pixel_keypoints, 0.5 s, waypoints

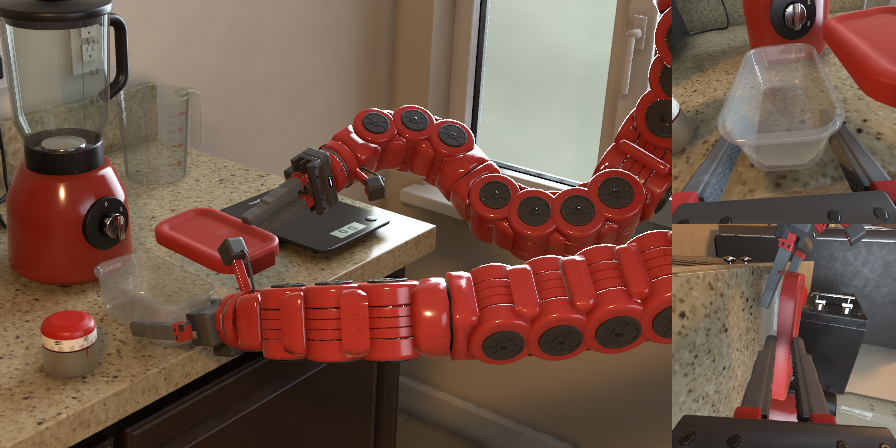R -108 1 1476, -67 51 -53, -18 -81 -56, 16. L -206 115 1381, -67 4 74, 71 -26 66, 77. Camera 661, 3 -92 -39

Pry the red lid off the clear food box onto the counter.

R473470525418553526414536532 L392641500361622498304654502
